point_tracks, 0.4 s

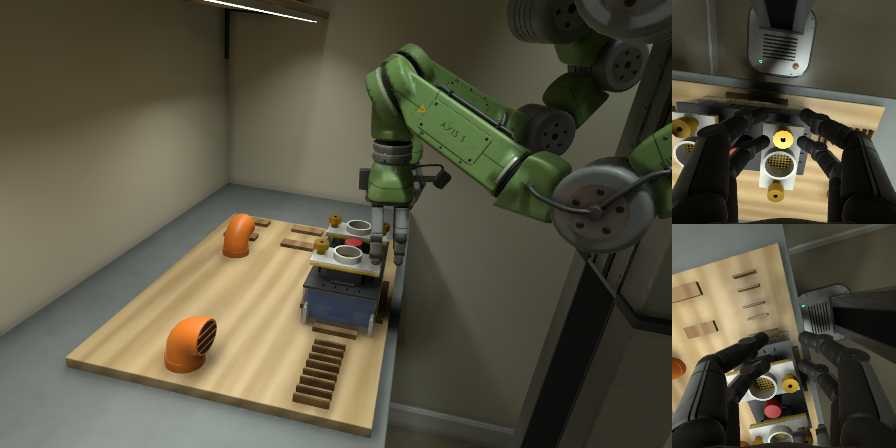R 112 -43 902, -5 88 47, 91 24 -34, 33, tips 18 -24 147, 18 24 147, -18 25 147, -18 -25 147. L 84 42 738, -1 92 38, -9 38 -92, 33, tips 18 24 147, 18 -25 146, -18 -25 146, -18 24 147. Base. Camera 473, 10 -92 -39
0: (397.4, 144.1, 0.845)
1: (378.2, 198.7, 0.911)
2: (403.1, 204.4, 0.893)
3: (0.018, -0.024, 0.147)
4: (0.018, 0.024, 0.147)
5: (-0.018, 0.025, 0.147)
6: (-0.018, -0.025, 0.147)
10: (390.0, 178.1, 0.692)
11: (386.1, 255.5, 0.714)
12: (385.7, 241.6, 0.763)
13: (0.018, 0.024, 0.147)
14: (0.018, -0.025, 0.146)
15: (-0.018, -0.025, 0.146)
16: (-0.018, 0.024, 0.147)
base: (0.000, 0.000, 0.000)

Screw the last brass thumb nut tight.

0: (397.6, 144.0, 0.845)
1: (378.4, 198.6, 0.911)
2: (403.2, 204.3, 0.893)
3: (0.018, -0.025, 0.147)
4: (0.018, 0.025, 0.147)
5: (-0.018, 0.024, 0.146)
10: (388.3, 175.4, 0.695)
11: (395.0, 248.4, 0.734)
12: (369.4, 237.4, 0.765)
13: (0.018, 0.025, 0.147)
15: (-0.018, -0.024, 0.146)
16: (-0.018, 0.025, 0.147)
